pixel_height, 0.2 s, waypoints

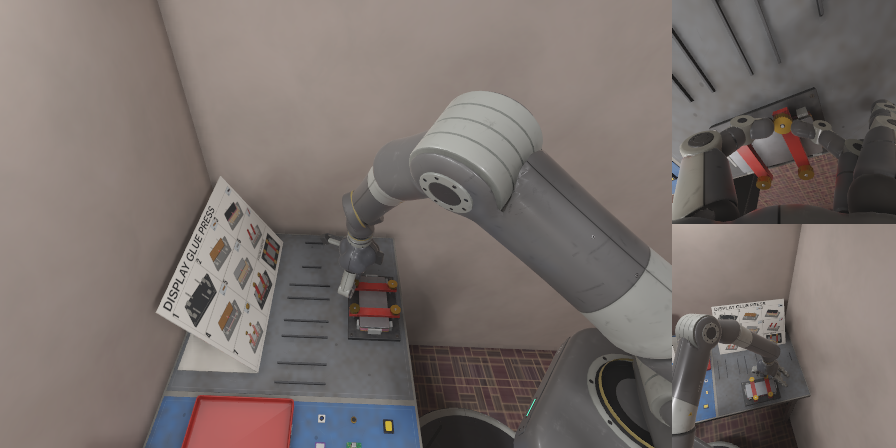R 74 756 542, 0 100 -1, 44 1 90, 20, tips 0 -24 157, 30 116 165, 0 19 159, -30 116 164. Base. Camera 810, 2 70 72, 100 -3 0

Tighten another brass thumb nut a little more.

R354283049501528499485t500504499i500501499m500493499r500500500 B500500500
